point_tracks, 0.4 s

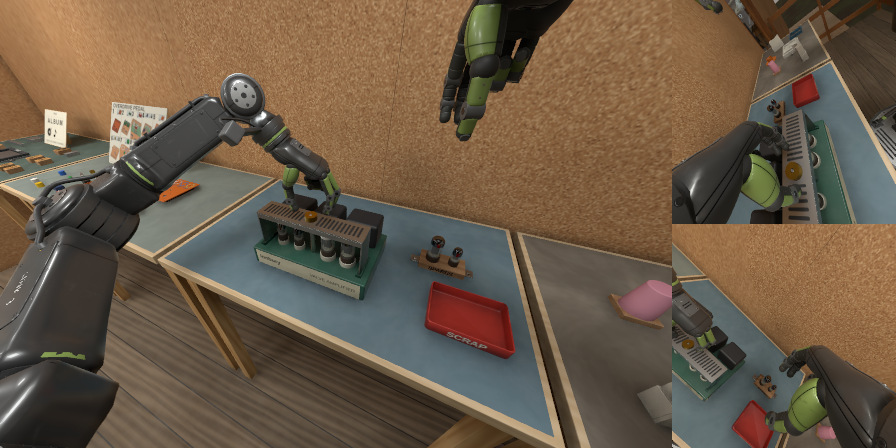R 145 -124 264, 0 80 60, 24 -58 78, 61, tips 15 9 124, 24 85 126, 6 85 125, -10 40 66, -21 39 60. L -53 -37 475, -1 80 60, -100 -5 6, 52, tips 15 -13 124, 23 -80 125, 6 -80 125, -10 -40 66, -21 -39 60. Camera 447, 0 -80 -60
0: (503.9, -33.9, 0.192)
1: (465.3, 125.7, 0.233)
2: (452.4, 111.0, 0.295)
3: (0.015, 0.009, 0.124)
4: (0.024, 0.085, 0.126)
5: (0.006, 0.085, 0.125)
6: (-0.010, 0.040, 0.066)
7: (-0.021, 0.039, 0.060)
10: (305.7, 149.2, 0.403)
11: (293.1, 205.0, 0.477)
12: (326.7, 206.5, 0.473)
13: (0.015, -0.013, 0.124)
14: (0.023, -0.080, 0.125)
15: (0.006, -0.080, 0.125)
16: (-0.010, -0.040, 0.066)
17: (-0.021, -0.039, 0.060)

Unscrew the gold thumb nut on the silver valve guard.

0: (503.8, -33.7, 0.193)
1: (465.2, 125.8, 0.233)
2: (452.3, 111.0, 0.296)
7: (-0.021, 0.039, 0.059)
10: (305.6, 158.2, 0.414)
11: (295.6, 211.4, 0.488)
12: (323.8, 212.7, 0.484)
13: (0.015, -0.018, 0.124)
14: (0.023, -0.075, 0.125)
15: (0.006, -0.076, 0.125)
17: (-0.021, -0.039, 0.059)
